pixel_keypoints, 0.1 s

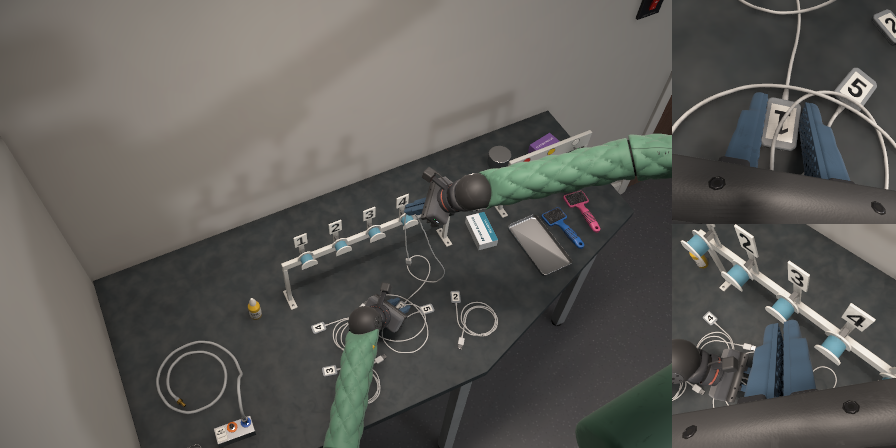R 187 -37 1804, -62 17 76, 29 -85 43, 3. L 187 235 2077, 53 -12 84, 75 52 -40, 27. Camera 1860, -4 -57 -82

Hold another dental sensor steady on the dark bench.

R589474500553495498555479499 L544634500569626501558615499
